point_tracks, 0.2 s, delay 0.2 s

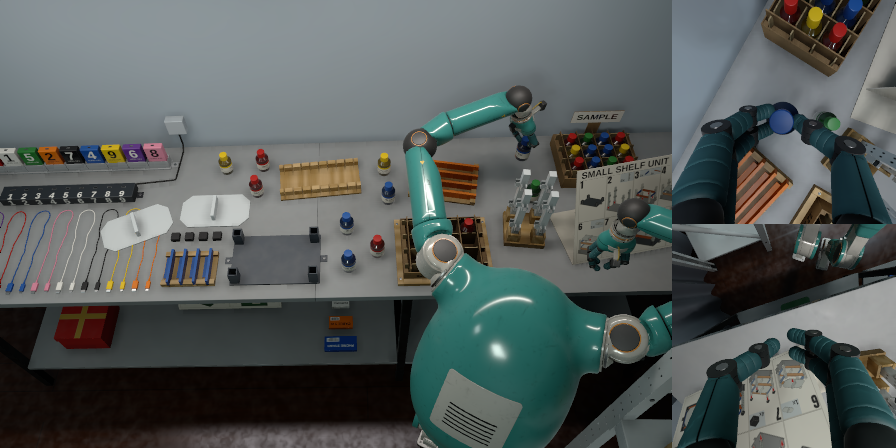R 721 109 1580, 6 57 82, -96 -18 19, 8, tips 0 -13 145, 12 11 146, -12 12 146. L 589 -260 1808, 37 36 86, 46 73 -51, 18, tips 0 17 145, 12 -18 147, -12 -18 146. Base. Camera 1551, -5 -57 -82
0: (616.6, 238.8, 1.482)
1: (607.1, 264.3, 1.577)
2: (596.2, 262.3, 1.583)
3: (0.000, -0.013, 0.145)
4: (0.012, 0.011, 0.146)
5: (-0.012, 0.012, 0.146)
10: (521.5, 119.2, 1.705)
11: (529.0, 143.1, 1.798)
12: (521.4, 135.1, 1.818)
13: (0.000, 0.017, 0.145)
14: (0.012, -0.018, 0.147)
15: (-0.012, -0.018, 0.146)
base: (0.000, 0.000, 0.000)

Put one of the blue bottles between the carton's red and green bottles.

0: (616.6, 238.8, 1.482)
1: (607.1, 264.3, 1.577)
2: (596.3, 262.3, 1.582)
3: (0.000, -0.012, 0.145)
10: (503.1, 129.7, 1.685)
11: (511.2, 155.3, 1.775)
12: (508.6, 149.8, 1.787)
13: (0.000, 0.007, 0.141)
14: (0.012, -0.010, 0.144)
15: (-0.012, -0.009, 0.144)
